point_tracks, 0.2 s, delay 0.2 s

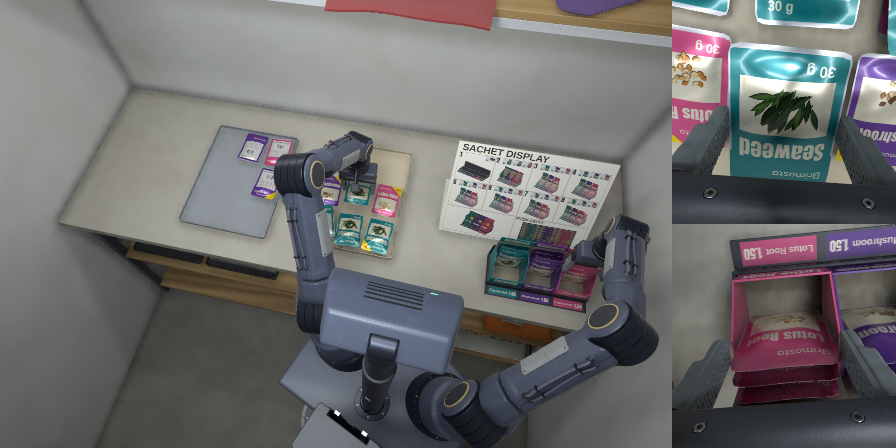R 672 125 1233, 5 47 88, -97 -17 14, 82. L 72 -114 1445, 6 45 89, -98 -15 14, 79. Base. Camera 1305, -5 -45 -89
0: (604.0, 250.3, 1.127)
1: (603.0, 272.6, 1.225)
2: (563.2, 265.5, 1.240)
10: (357.1, 166.0, 1.338)
11: (342.5, 184.9, 1.452)
12: (373.2, 189.3, 1.438)
base: (0.000, 0.000, 0.000)

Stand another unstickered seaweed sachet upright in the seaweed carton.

0: (612.3, 243.4, 1.088)
1: (609.8, 267.5, 1.186)
2: (568.9, 259.2, 1.201)
10: (372.7, 163.1, 1.253)
11: (362.5, 181.6, 1.374)
12: (390.8, 191.9, 1.340)
